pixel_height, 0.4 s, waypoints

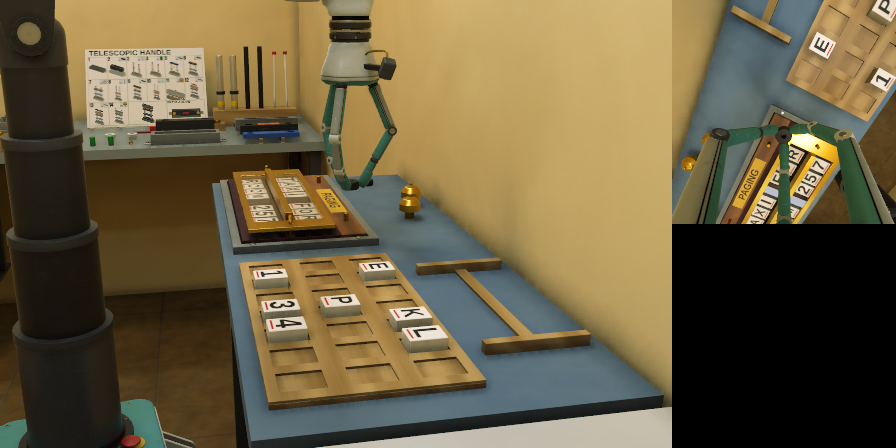R 21 261 1083, 0 100 0, -99 0 -13, 21, tips 0 -17 199, 14 8 199, -15 9 199. Base. Camera 360, 0 29 96, 100 0 0

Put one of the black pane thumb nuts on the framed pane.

R307179099500420501485t500506498i491495497m509494497 B500500500
